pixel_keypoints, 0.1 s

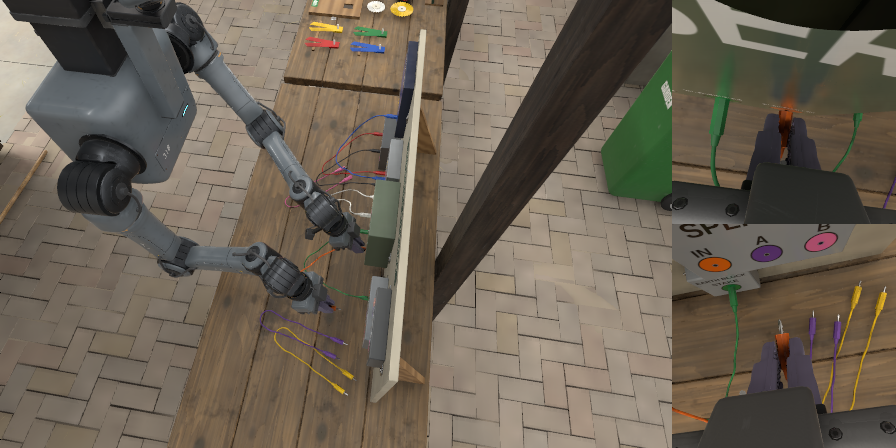R -23 217 1069, 49 48 73, -16 87 -47, 11. L 66 67 1185, 50 48 73, -15 87 -47, 11. Base. Camera 1242, 0 -48 -88

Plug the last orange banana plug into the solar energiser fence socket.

R467596499492615496490626501 L505504497526536498526527493
